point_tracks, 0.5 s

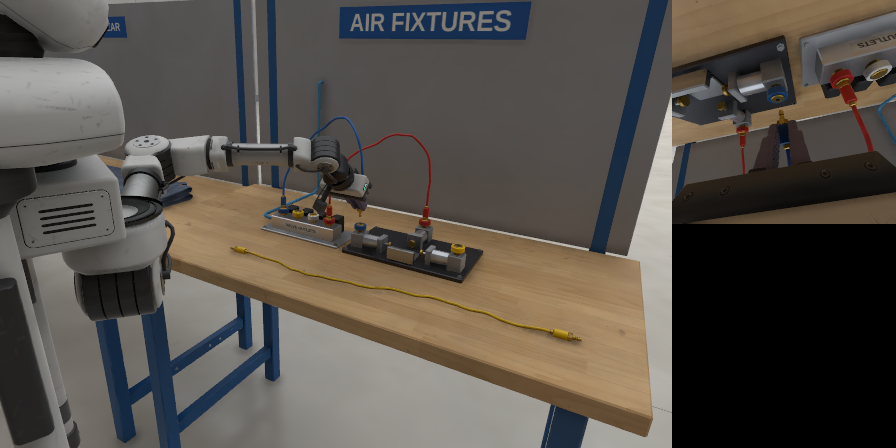R 59 -50 1171, 37 45 81, -85 -20 49, 14. Camera 490, 2 -94 -35
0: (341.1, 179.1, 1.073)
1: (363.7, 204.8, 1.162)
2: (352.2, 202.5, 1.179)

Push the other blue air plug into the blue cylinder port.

0: (341.7, 186.0, 1.078)
1: (361.8, 210.6, 1.171)
2: (355.0, 209.2, 1.181)
